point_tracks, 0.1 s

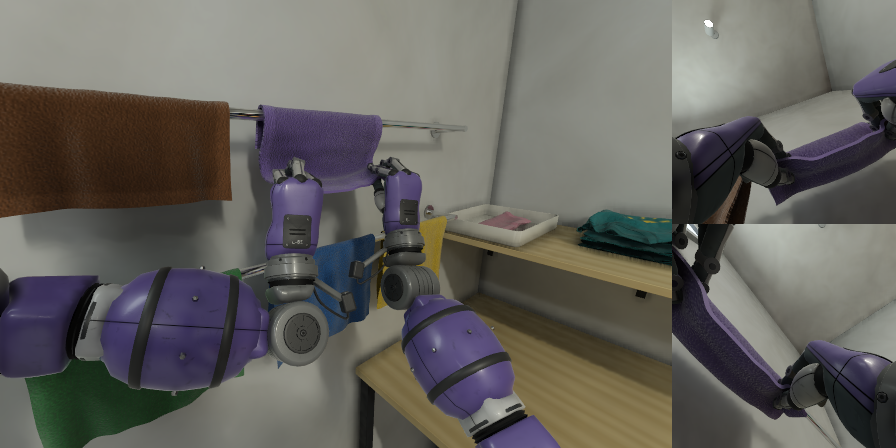R 75 -100 546, -27 -58 77, 25 -81 -53, 0, tips 15 37 126, 24 50 125, 4 49 126, -10 43 56. L -63 -71 441, -27 -58 76, -24 81 53, 0, tips 15 -38 126, 25 -50 126, 8 -52 126, -10 -43 56. Base. Head 0 15. Camera 1397, 0 -97 -26
0: (404.0, 203.7, 0.454)
1: (373.3, 174.3, 0.551)
2: (376.7, 164.6, 0.540)
3: (0.015, 0.037, 0.126)
4: (0.024, 0.050, 0.125)
5: (0.004, 0.049, 0.126)
6: (-0.010, 0.043, 0.056)
10: (309.0, 222.1, 0.349)
11: (291.8, 181.7, 0.446)
12: (294.1, 169.8, 0.435)
13: (0.015, -0.038, 0.126)
14: (0.025, -0.050, 0.126)
15: (0.008, -0.052, 0.126)
16: (-0.010, -0.043, 0.056)
base: (0.000, 0.000, 0.000)
head: (0.000, 0.262)

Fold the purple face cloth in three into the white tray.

0: (415.4, 189.7, 0.434)
1: (380.6, 165.1, 0.534)
2: (383.9, 154.6, 0.524)
3: (0.017, 0.063, 0.117)
4: (0.021, 0.042, 0.122)
5: (0.005, 0.039, 0.121)
10: (318.5, 203.8, 0.327)
11: (297.6, 169.9, 0.427)
12: (299.5, 156.8, 0.417)
13: (0.017, -0.061, 0.118)
14: (0.021, -0.039, 0.121)
15: (0.006, -0.041, 0.121)
head: (0.001, 0.264)
